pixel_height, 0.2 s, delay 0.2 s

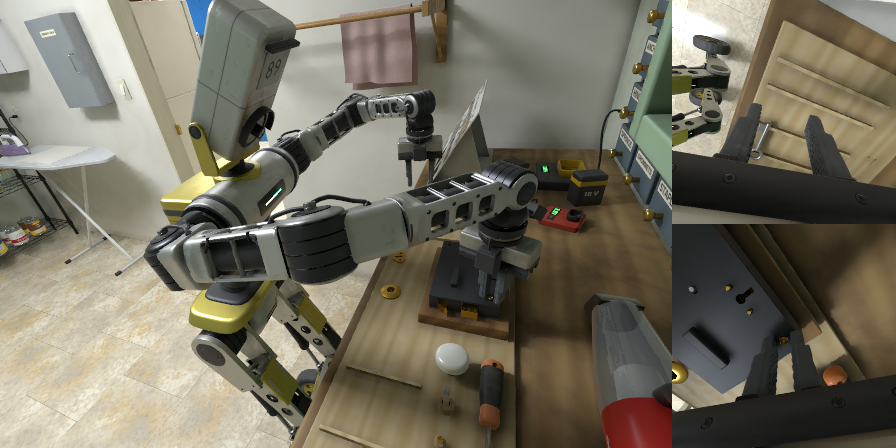R 214 454 452, 0 100 0, 69 0 -72, 15. L 177 428 876, 0 100 0, 98 0 -22, 45. Base. Camera 539, -7 52 85, 99 14 0

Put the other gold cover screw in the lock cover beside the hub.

R487297100500452500500 L419180111 B500500500
